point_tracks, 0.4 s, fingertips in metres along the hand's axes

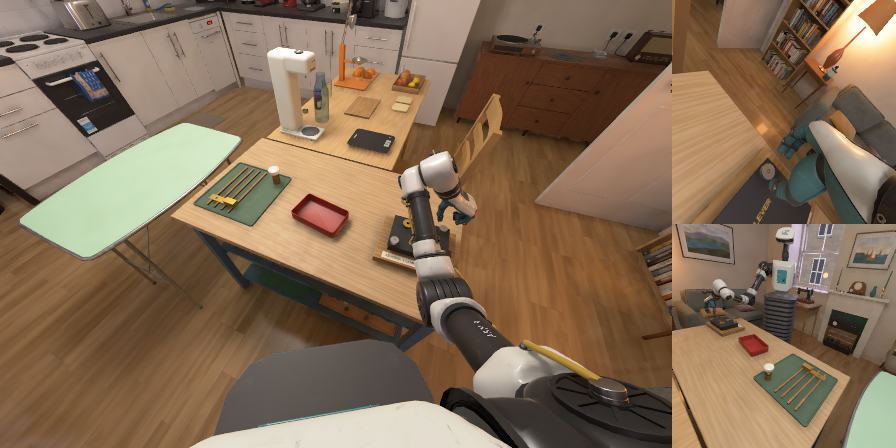R 357 -17 706, 0 62 79, 100 7 -5, 37, tips 15 21 125, 23 73 125, 6 73 125, -10 40 66, -21 39 60. Base. Head -8 49. Camera 1425, 0 -62 -78
0: (466.1, 189.7, 0.612)
1: (439.2, 217.1, 0.707)
2: (457.7, 218.4, 0.705)
3 thumb: (0.015, 0.021, 0.125)
4 index: (0.023, 0.073, 0.125)
5 middle: (0.006, 0.073, 0.125)
6 ring: (-0.010, 0.040, 0.066)
7 little: (-0.021, 0.039, 0.060)
base: (0.000, 0.000, 0.000)
head: (-0.133, 0.854)

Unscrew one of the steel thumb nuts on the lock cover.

0: (461.6, 197.1, 0.631)
1: (435.8, 221.7, 0.730)
2: (454.2, 225.2, 0.721)
3 thumb: (0.015, 0.020, 0.125)
6 ring: (-0.010, 0.040, 0.065)
7 little: (-0.021, 0.039, 0.059)
